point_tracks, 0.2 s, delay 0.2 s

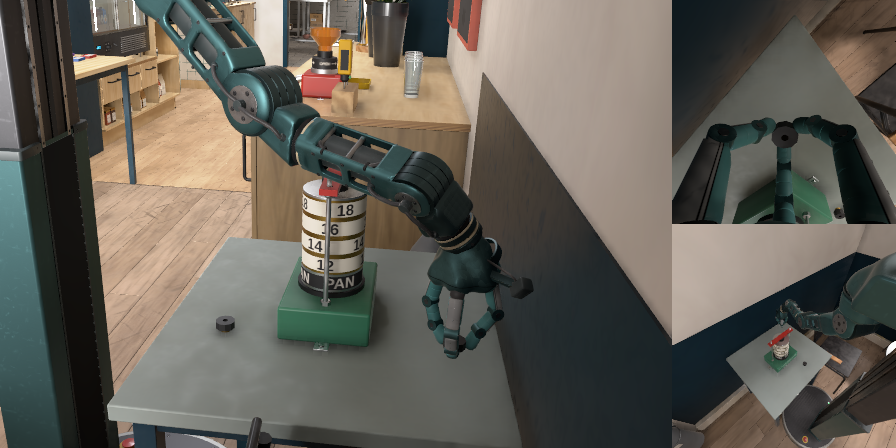R 168 164 910, -4 93 36, -99 3 -17, 25, tips 0 -20 152, 18 10 152, -19 11 152. Base. Camera 561, 4 -93 -36
0: (464.1, 262.0, 0.867)
1: (470.1, 339.0, 0.914)
2: (439.5, 340.9, 0.906)
3: (0.000, -0.020, 0.152)
4: (0.018, 0.010, 0.152)
5: (-0.019, 0.011, 0.152)
base: (0.000, 0.000, 0.000)

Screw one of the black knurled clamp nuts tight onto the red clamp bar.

0: (467.0, 238.9, 0.856)
1: (467.7, 318.4, 0.901)
2: (447.0, 319.5, 0.896)
3: (0.000, -0.010, 0.147)
4: (0.003, 0.002, 0.144)
5: (-0.005, 0.003, 0.145)
